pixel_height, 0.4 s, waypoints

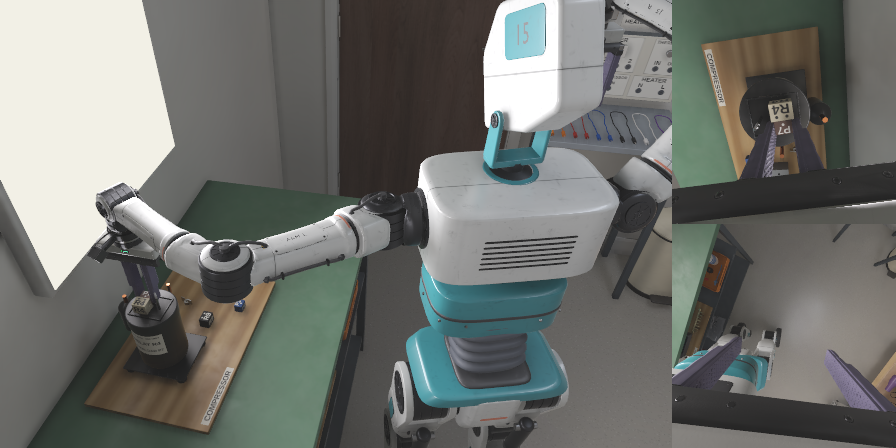R 511 555 1088, 0 100 0, 99 0 10, 128. L -421 880 815, 0 100 0, -98 -1 22, 25. Base. Camera 1090, 0 64 77, 100 0 0

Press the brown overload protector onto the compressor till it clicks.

R566100535 L149300186500500500490 B500500500
